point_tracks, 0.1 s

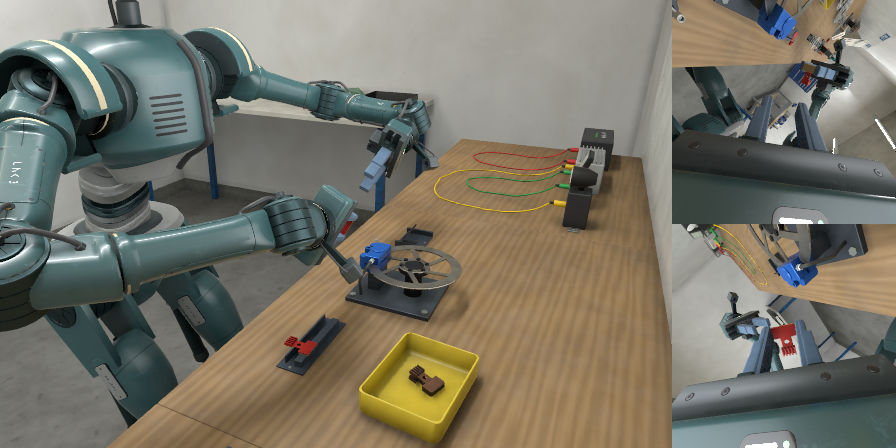R 12 2 833, 34 0 94, -52 83 19, 29. L 63 -86 974, -50 67 -55, 16 -56 -81, 30. Base. Camera 476, 0 -92 -39
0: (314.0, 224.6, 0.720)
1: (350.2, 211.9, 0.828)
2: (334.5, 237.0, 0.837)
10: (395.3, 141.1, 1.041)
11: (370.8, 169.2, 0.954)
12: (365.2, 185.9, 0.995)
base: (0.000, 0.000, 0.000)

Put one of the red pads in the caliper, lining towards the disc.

0: (312.6, 225.5, 0.729)
1: (347.5, 208.2, 0.834)
2: (341.2, 218.3, 0.841)
10: (388.3, 147.9, 1.027)
11: (364.6, 167.7, 0.929)
12: (356.3, 186.8, 0.966)
